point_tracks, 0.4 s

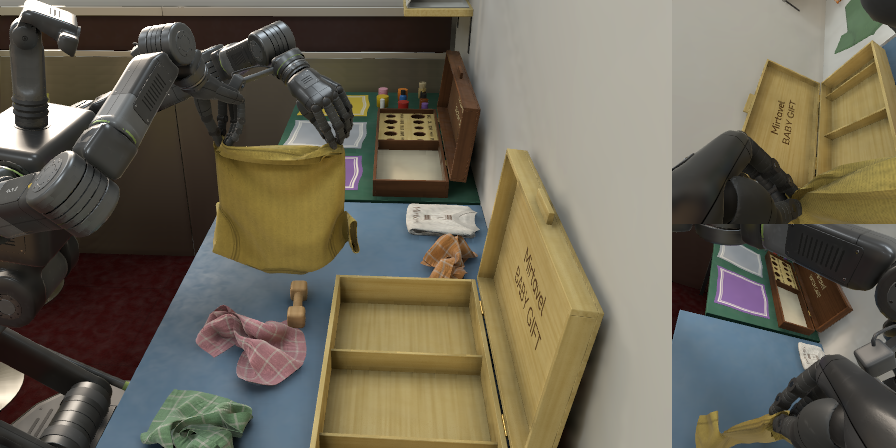R -222 -162 1242, 1 89 46, 61 -37 70, 0, tips 13 46 124, 23 56 127, 1 52 127, -12 47 122, -27 49 109. L -5 -156 1226, 45 81 39, -41 -20 89, 0, tips 17 -36 125, 21 -51 126, 5 -49 126, -12 -47 122, -27 -49 109. Base. Camera 1561, -1 -88 -47
0: (211.7, 75.0, 1.187)
1: (213.9, 139.1, 1.235)
2: (221.7, 136.1, 1.249)
3: (0.013, 0.046, 0.124)
4: (0.023, 0.056, 0.127)
5: (0.001, 0.052, 0.127)
6: (-0.012, 0.047, 0.122)
7: (-0.027, 0.049, 0.109)
10: (302.6, 82.4, 1.179)
11: (330.3, 139.0, 1.235)
12: (334.6, 139.9, 1.217)
13: (0.017, -0.036, 0.125)
14: (0.021, -0.051, 0.126)
15: (0.005, -0.049, 0.126)
16: (-0.012, -0.047, 0.122)
17: (-0.027, -0.049, 0.109)
base: (0.000, 0.000, 0.000)

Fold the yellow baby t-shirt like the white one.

0: (214.8, 83.6, 1.215)
1: (216.7, 145.8, 1.265)
2: (224.5, 142.7, 1.279)
3: (0.019, 0.076, 0.108)
4: (0.019, 0.035, 0.117)
5: (0.005, 0.039, 0.120)
10: (305.8, 89.5, 1.208)
11: (331.3, 145.0, 1.264)
12: (335.7, 146.1, 1.246)
13: (0.020, -0.071, 0.108)
14: (0.019, -0.032, 0.117)
15: (0.005, -0.038, 0.120)
